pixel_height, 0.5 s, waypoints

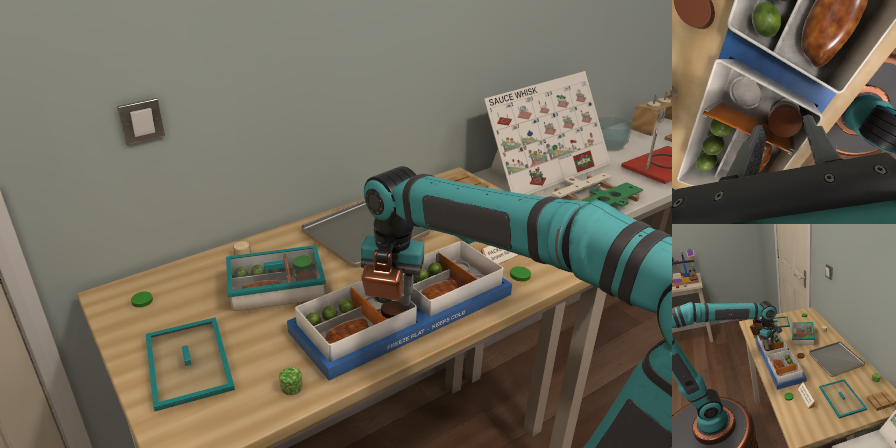R 81 727 949, 0 100 -1, 96 0 -28, 48. Base. Camera 812, -2 51 86, 100 4 0

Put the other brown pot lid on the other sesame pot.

R377253110501547500508 B500500500
